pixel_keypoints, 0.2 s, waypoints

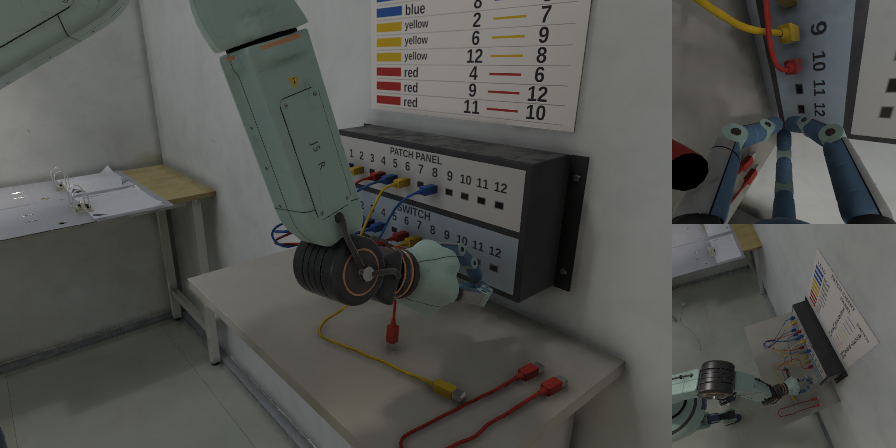R 191 83 680, 75 15 64, 59 -58 -56, 5, tips 0 -11 147, 9 5 146, -9 5 146. Base. Camera 414, -3 -94 -34

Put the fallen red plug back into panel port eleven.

R581593506632609501641594508t500501500i500500501m499500501 B500500500
